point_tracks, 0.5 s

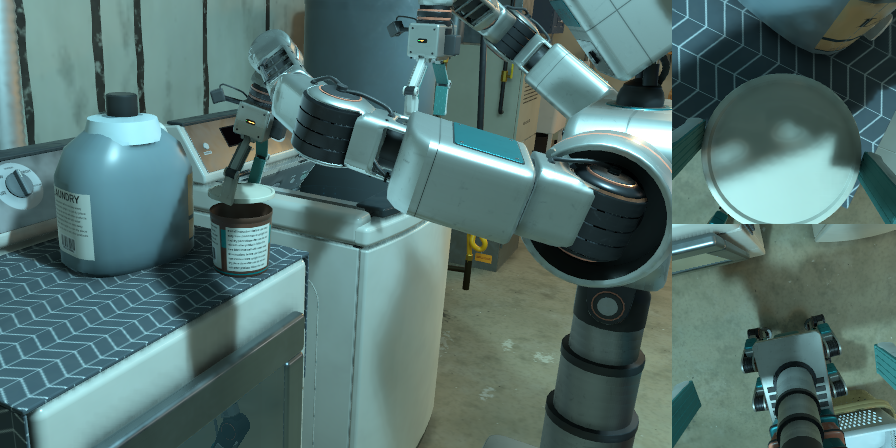R 173 -202 1285, -4 95 31, 48 -25 84, 144. L -183 -64 1278, -29 89 36, 25 -29 92, 129. Camera 509, 4 -95 -31
0: (429.9, 55.3, 1.248)
1: (408.1, 124.3, 1.217)
2: (439.3, 114.1, 1.354)
10: (255.3, 131.7, 1.235)
11: (253.7, 180.9, 1.347)
12: (224.2, 200.1, 1.209)

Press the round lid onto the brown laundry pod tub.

0: (429.8, 55.3, 1.248)
1: (408.0, 124.3, 1.216)
2: (439.3, 114.1, 1.354)
10: (254.7, 146.2, 1.242)
11: (252.6, 194.5, 1.350)
12: (225.6, 213.9, 1.223)
